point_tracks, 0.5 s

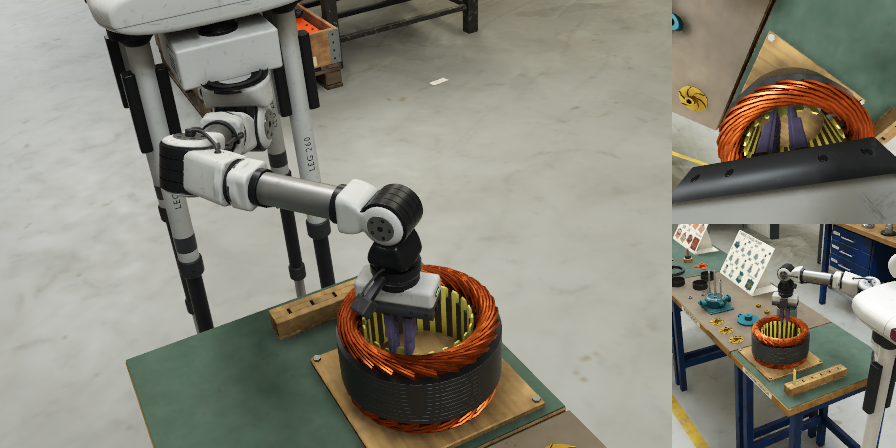R 96 174 1130, 10 83 54, -93 -11 35, 12. Base. Camera 1725, -11 -83 -54
0: (395.8, 277.4, 1.065)
1: (411.6, 344.9, 1.124)
2: (390.4, 341.3, 1.135)
base: (0.000, 0.000, 0.000)

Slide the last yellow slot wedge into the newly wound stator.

0: (395.9, 277.2, 1.064)
1: (415.6, 345.5, 1.122)
2: (386.5, 340.5, 1.137)
